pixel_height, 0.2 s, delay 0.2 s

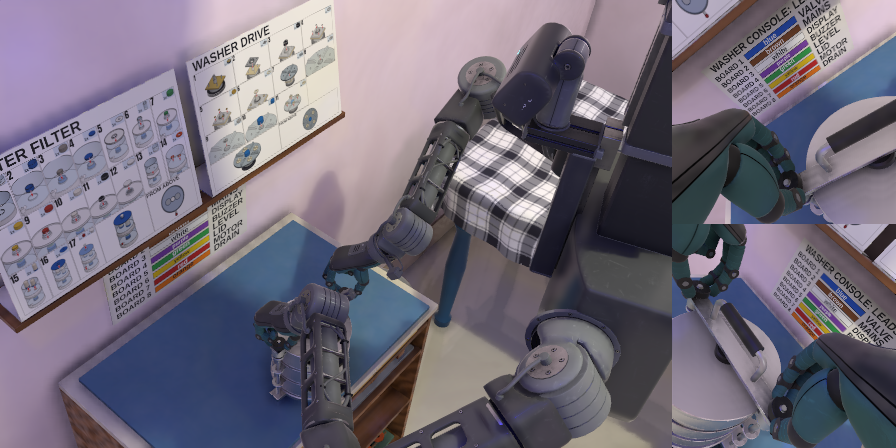R 99 1194 1065, 0 100 -1, -96 0 28, 18, tips 12 30 124, 24 62 125, 7 65 125, -10 40 64. L -31 1194 926, 0 100 -1, 79 0 -62, 17, tips 22 -32 124, 23 -65 125, 5 -63 124, -10 -40 63. Base. Camera 1390, 5 68 73, 100 -7 0

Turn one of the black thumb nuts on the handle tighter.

R344290197501516500485t507528489i498488496m499484493r500500495 L278340198501516500485t494472488i498517494m500510495r500499496 B500500500
